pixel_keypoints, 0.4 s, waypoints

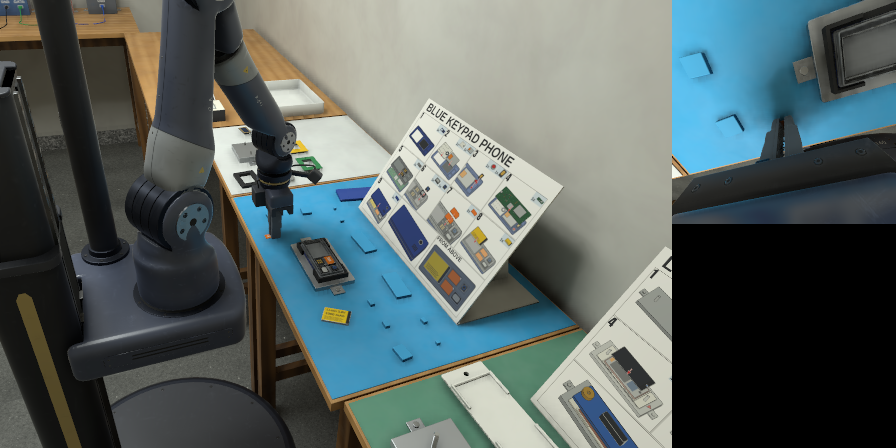R -134 16 1143, -6 83 55, 38 53 -76, 5. Base. Camera 1460, 7 -83 -55

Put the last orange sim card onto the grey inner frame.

R429441495428508497432519493 B500500500
